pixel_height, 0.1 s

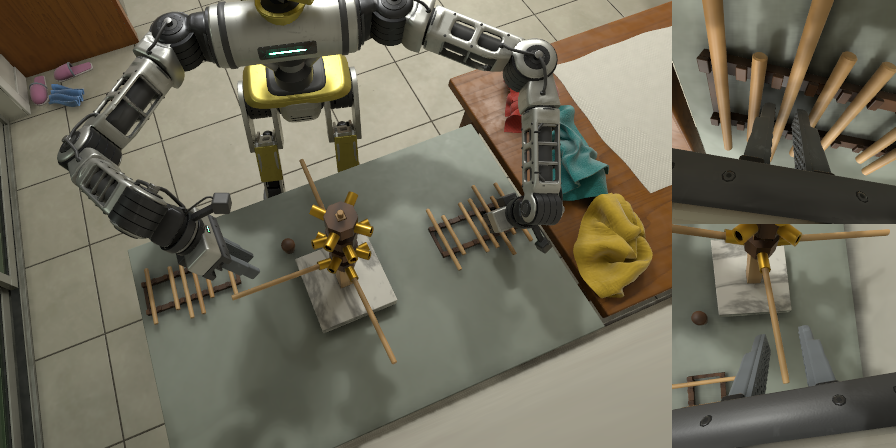R -180 714 254, 56 83 -8, 42 -37 -83, 30. L 343 983 458, -13 93 35, -93 1 -37, 19. Base. Camera 1005, -4 91 42, 100 4 0

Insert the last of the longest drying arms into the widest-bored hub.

R247263291 L492217018500500500500
